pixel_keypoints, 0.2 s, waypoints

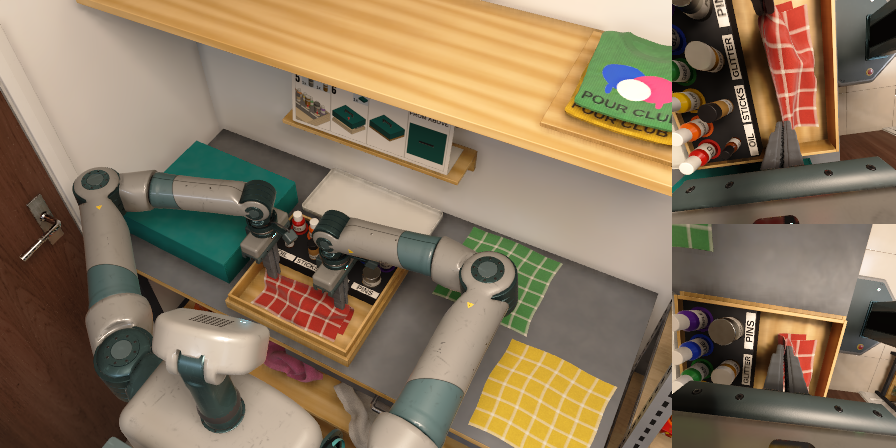R 12 181 1593, 7 64 76, -51 68 -53, 4. L -151 115 1663, 6 64 76, -51 68 -53, 2. Base. Camera 1404, -7 -64 -77

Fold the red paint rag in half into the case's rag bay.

R507568516512606515507618515 L436522516440574514447560516 B500500500
